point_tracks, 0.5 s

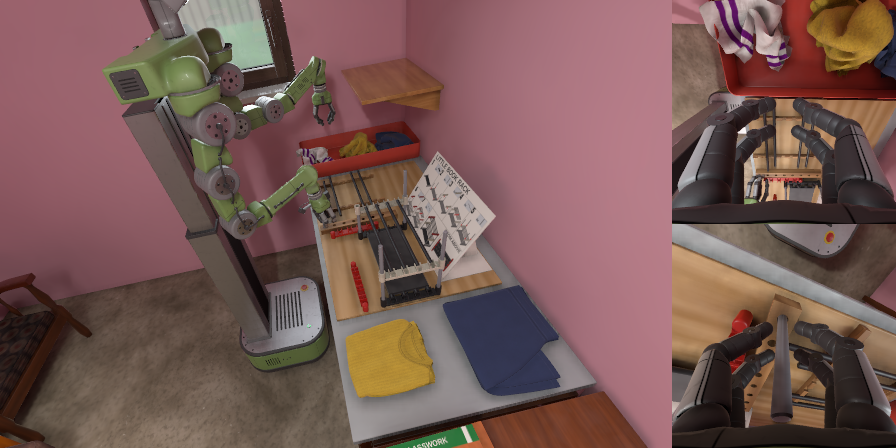R -39 -16 1376, 27 66 70, -54 -50 68, 23, tips 18 -19 146, 18 19 147, -18 19 146, -18 -19 146. L -53 -514 1599, 14 74 65, 98 -21 4, 18, tips 18 17 147, 18 -17 146, -18 -17 146, -18 17 146. Base. Camera 952, -13 -74 -66
0: (317.2, 199.6, 1.292)
1: (328.5, 221.9, 1.362)
2: (323.4, 216.9, 1.391)
3: (0.018, -0.019, 0.146)
4: (0.018, 0.019, 0.147)
5: (-0.018, 0.019, 0.146)
6: (-0.018, -0.019, 0.146)
10: (320.5, 95.9, 1.521)
11: (328.2, 119.3, 1.600)
12: (320.8, 120.8, 1.599)
13: (0.018, 0.017, 0.147)
14: (0.018, -0.017, 0.146)
15: (-0.018, -0.017, 0.146)
16: (-0.018, 0.017, 0.146)
base: (0.000, 0.000, 0.000)

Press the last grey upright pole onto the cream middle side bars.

0: (317.3, 199.8, 1.292)
1: (328.0, 221.5, 1.365)
2: (324.0, 217.6, 1.387)
3: (0.018, -0.014, 0.146)
4: (0.018, 0.013, 0.147)
5: (-0.018, 0.014, 0.146)
6: (-0.018, -0.014, 0.146)
10: (320.5, 95.9, 1.521)
11: (328.1, 119.3, 1.600)
12: (320.7, 120.8, 1.599)
13: (0.018, 0.016, 0.146)
